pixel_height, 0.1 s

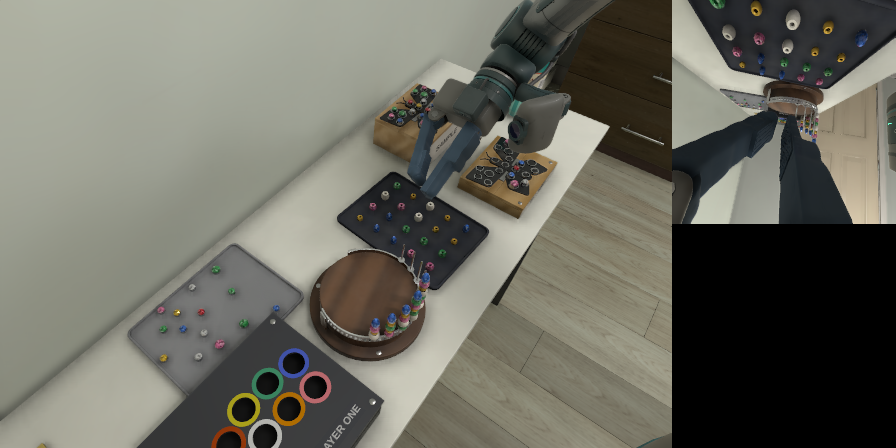R 124 459 435, -57 51 -64, 71 -9 -70, 10. Base. Camera 565, 0 78 63, 100 0 0

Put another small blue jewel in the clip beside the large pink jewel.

R397200106498494497500 B500500500
